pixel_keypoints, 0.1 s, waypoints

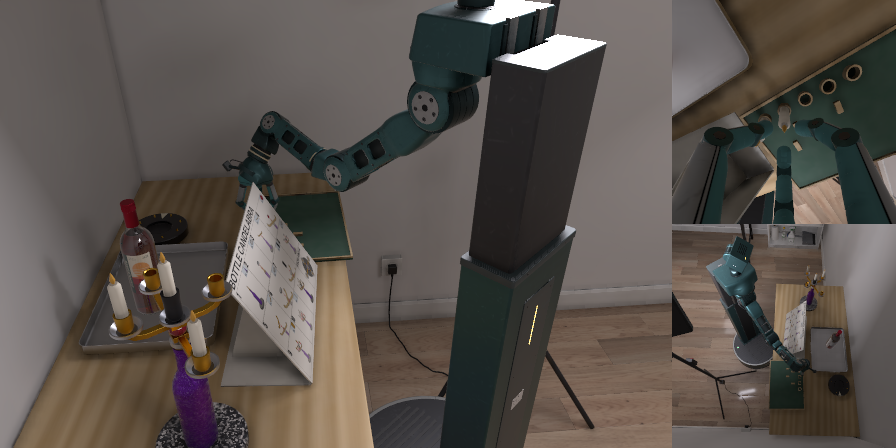R -212 -38 1560, 2 85 52, 82 -31 48, 30, tips 0 -24 152, 20 12 153, -20 12 153. Base. Camera 901, -2 -85 -52

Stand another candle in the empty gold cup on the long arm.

R422437510419497511432490509t500501500i500500500m500500500 B500500500
